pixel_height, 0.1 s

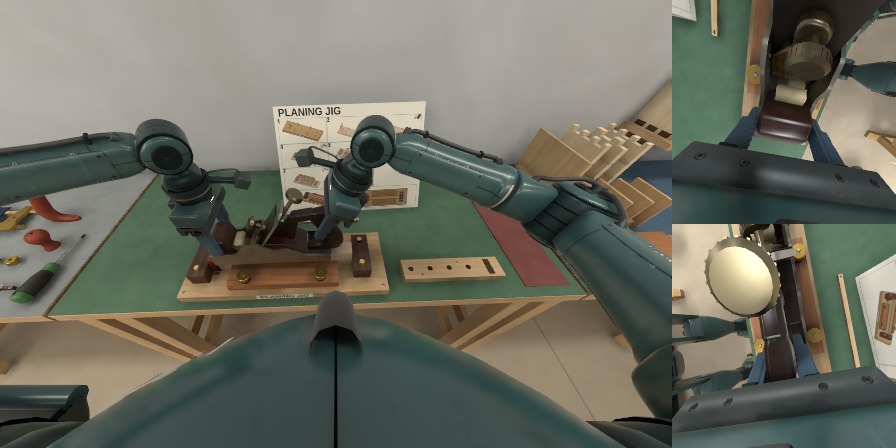R -34 358 305, -42 90 -3, -6 1 100, 26. L -246 375 294, -1 100 1, 5 1 -100, 64. Base. Head 0 49. Camera 508, 0 75 66, 100 0 0

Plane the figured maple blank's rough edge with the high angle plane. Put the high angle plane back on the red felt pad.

R296228147500499501475 L195238133500500503490 B500500500
